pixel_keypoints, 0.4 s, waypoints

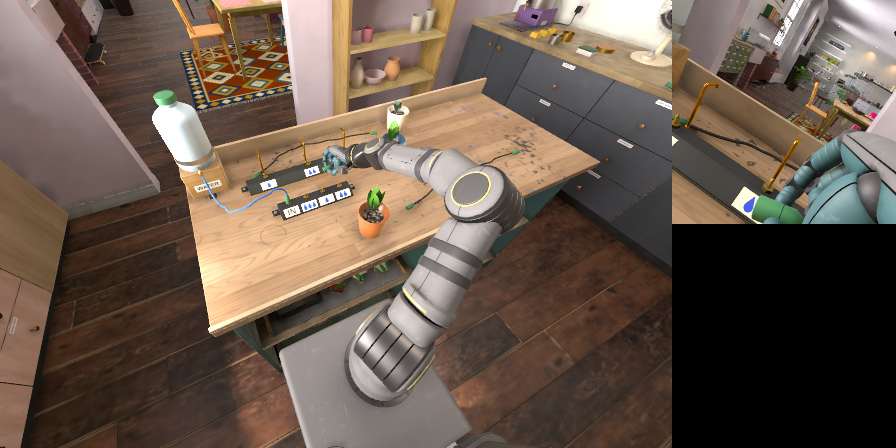R -29 -175 811, -43 47 77, -44 -85 27, 4, tips 15 26 91, 15 46 93, 6 38 52. Base. Head -25 52. Camera 632, 0 -61 -79

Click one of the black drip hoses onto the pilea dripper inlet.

R466387522466421546463417540t501512494i503487492m500500500 B500500500
